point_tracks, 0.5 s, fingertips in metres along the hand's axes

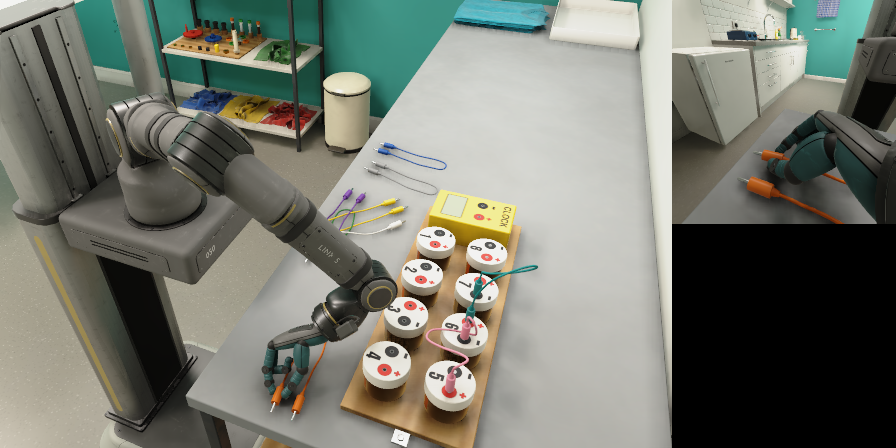R -87 256 814, -21 98 -5, -95 -19 25, 2, tips 14 29 103, 13 49 104, 6 37 54. Base. Camera 730, -1 -78 -63
0: (295.1, 312.2, 0.820)
1: (284.9, 390.7, 0.811)
2: (271.8, 386.9, 0.816)
3 thumb: (0.014, 0.029, 0.103)
4 index: (0.013, 0.049, 0.104)
5 middle: (0.006, 0.037, 0.054)
base: (0.000, 0.000, 0.000)

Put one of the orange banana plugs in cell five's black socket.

0: (312.9, 300.3, 0.735)
1: (300.3, 372.2, 0.775)
2: (290.5, 364.8, 0.785)
3 thumb: (0.014, 0.032, 0.103)
4 index: (0.014, 0.046, 0.103)
5 middle: (0.006, 0.038, 0.054)
